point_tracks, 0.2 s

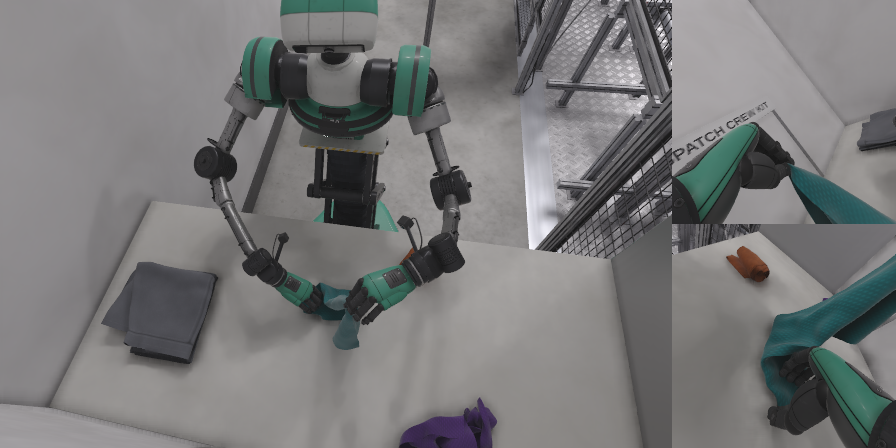R -89 219 1145, 11 49 86, 90 32 -29, 46, tips 15 17 124, 21 77 125, 4 77 125, -12 78 122, -27 80 109. L 34 171 786, -54 65 54, 71 0 70, 0, tips 15 -45 124, 22 -52 126, 4 -46 123, -13 -47 122, -28 -49 109. Base. Camera 1950, -8 -49 -87
0: (298.2, 280.6, 1.042)
1: (296.3, 290.8, 1.155)
2: (315.2, 299.0, 1.136)
3: (0.015, 0.017, 0.124)
4: (0.021, 0.077, 0.125)
5: (0.004, 0.077, 0.125)
6: (-0.012, 0.078, 0.122)
7: (-0.027, 0.080, 0.109)
10: (386.2, 271.7, 0.721)
11: (354.5, 303.9, 0.793)
12: (347.9, 305.3, 0.779)
13: (0.015, -0.045, 0.124)
14: (0.022, -0.052, 0.126)
15: (0.004, -0.046, 0.123)
16: (-0.013, -0.047, 0.122)
17: (-0.028, -0.049, 0.109)
base: (0.000, 0.000, 0.000)

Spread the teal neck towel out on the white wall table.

0: (298.2, 281.1, 1.044)
1: (297.3, 291.6, 1.157)
2: (314.0, 298.8, 1.140)
3: (0.015, 0.021, 0.124)
4: (0.021, 0.073, 0.125)
5: (0.004, 0.072, 0.125)
6: (-0.012, 0.073, 0.122)
7: (-0.027, 0.075, 0.109)
10: (386.0, 272.0, 0.721)
11: (354.3, 304.2, 0.793)
12: (347.8, 305.7, 0.779)
13: (0.021, -0.082, 0.102)
14: (0.019, -0.027, 0.114)
15: (0.005, -0.040, 0.120)
16: (-0.013, -0.048, 0.122)
17: (-0.028, -0.050, 0.109)
